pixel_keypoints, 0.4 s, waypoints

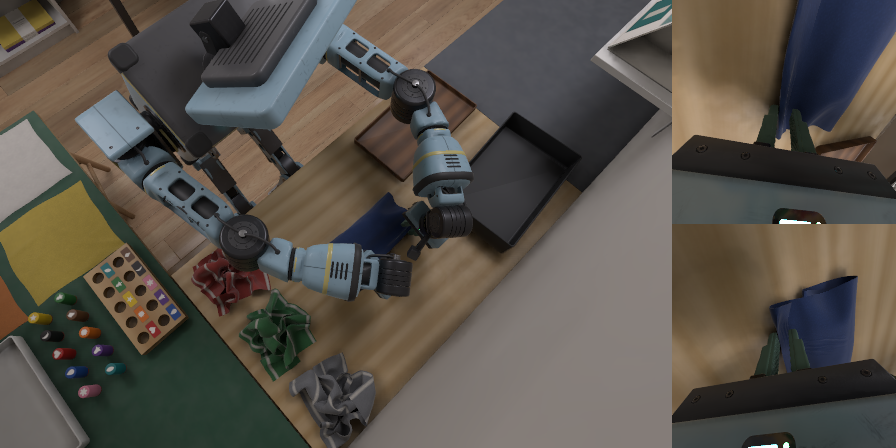R 67 122 997, -25 7 97, -63 -77 -11, 15. L 193 9 1034, -24 6 97, -63 -77 -10, 18. Base. Camera 1004, 0 -33 -94

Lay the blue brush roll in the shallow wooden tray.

R537565435530579441520562446 L594484441571490451581508445
